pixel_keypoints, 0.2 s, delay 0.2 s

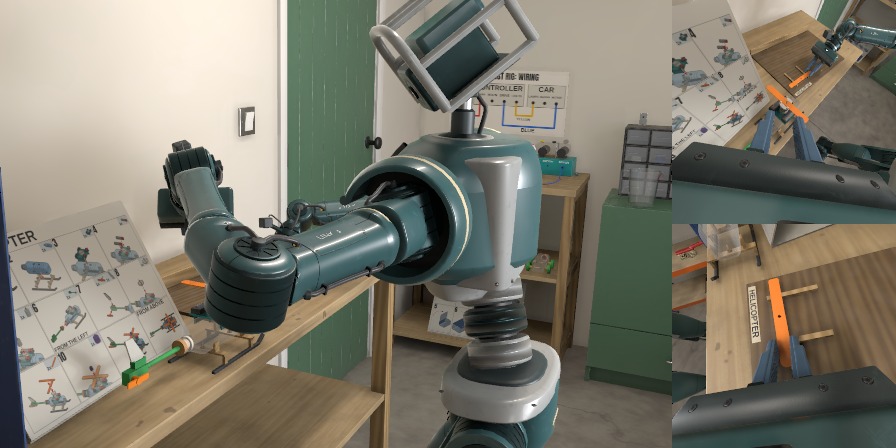R -161 153 1616, -37 83 -42, -87 -15 47, 17. L -222 16 1195, -10 42 90, 99 -3 12, 27. Base. Camera 1423, 2 -97 -24

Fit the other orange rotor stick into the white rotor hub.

R448516496433586497421582495 B500500500
